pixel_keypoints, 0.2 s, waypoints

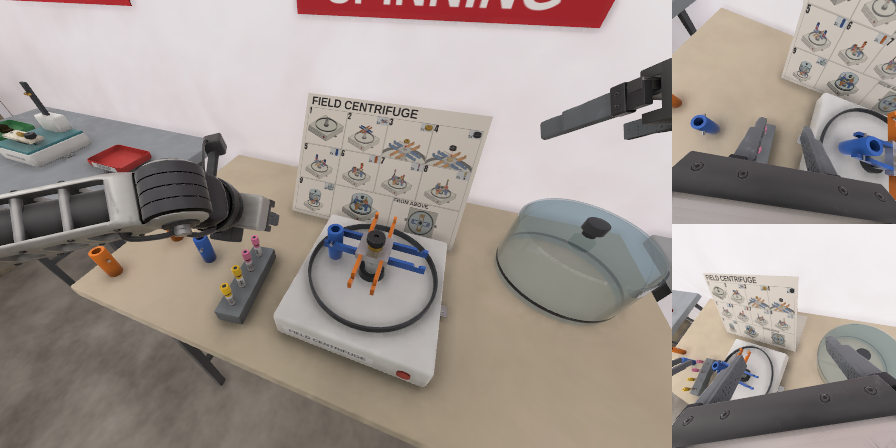R 305 -112 312, -17 0 99, 98 -5 17, 110. L -140 -12 483, 13 9 99, 98 14 -14, 48. Base. Head -1 44. Camera 486, 0 -73 -69

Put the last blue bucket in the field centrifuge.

R877283648704356628800361572 L362480527418494524384489519 B500500500 E500500
